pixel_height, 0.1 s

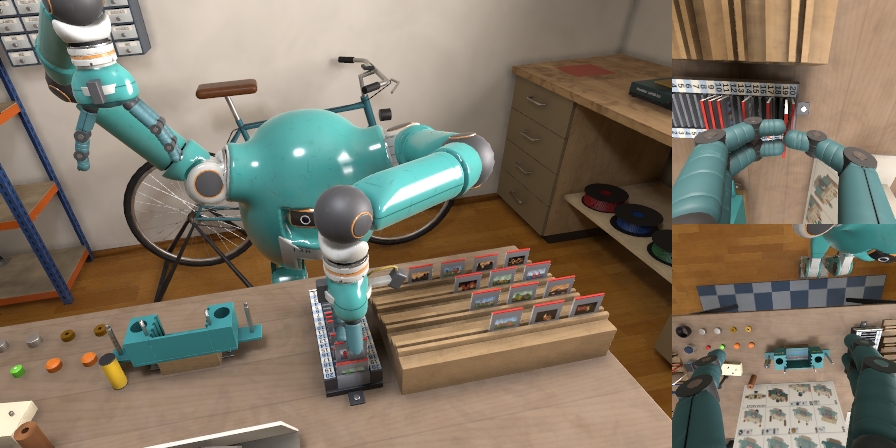R -359 273 648, 0 100 0, 99 0 17, 126, tips 0 -75 146, 12 74 147, -12 74 147. L -9 509 437, -1 100 0, 16 0 -99, 0, tips 0 9 129, 12 -6 130, -12 -6 130. Base. Camera 598, -3 55 83, 100 6 0

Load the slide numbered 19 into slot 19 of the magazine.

L349344087t500491493i500508495m500509495 B500500500
